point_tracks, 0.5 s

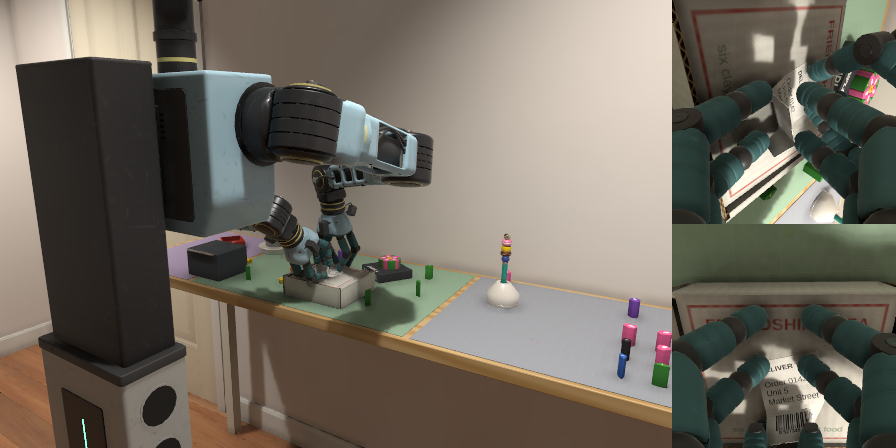R 5 96 1261, 8 94 33, 82 13 -56, 20, tips 19 -18 131, 19 18 131, -19 17 131, -19 -18 131. L -38 101 1201, 42 54 73, 39 -83 39, 14, tips 18 15 131, 19 -15 131, -19 -18 131, -19 15 131. Base. Camera 1245, -1 -97 -22
0: (332.8, 216.0, 1.221)
1: (330.4, 260.3, 1.272)
2: (343.4, 262.9, 1.250)
3: (0.019, -0.018, 0.131)
4: (0.019, 0.018, 0.131)
5: (-0.019, 0.017, 0.131)
6: (-0.019, -0.018, 0.131)
10: (294.6, 239.9, 1.113)
11: (321.6, 259.8, 1.207)
12: (315.9, 272.1, 1.194)
13: (0.018, 0.015, 0.131)
14: (0.019, -0.015, 0.131)
15: (-0.019, -0.018, 0.131)
16: (-0.019, 0.015, 0.131)
base: (0.000, 0.000, 0.000)

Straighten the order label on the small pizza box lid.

0: (332.8, 217.8, 1.222)
1: (330.3, 261.8, 1.273)
2: (343.5, 264.6, 1.251)
5: (-0.019, 0.020, 0.132)
10: (275.0, 234.1, 1.066)
11: (305.1, 255.2, 1.161)
12: (297.3, 270.7, 1.144)
13: (0.018, 0.021, 0.131)
14: (0.019, -0.021, 0.131)
15: (-0.019, -0.021, 0.131)
16: (-0.019, 0.021, 0.131)
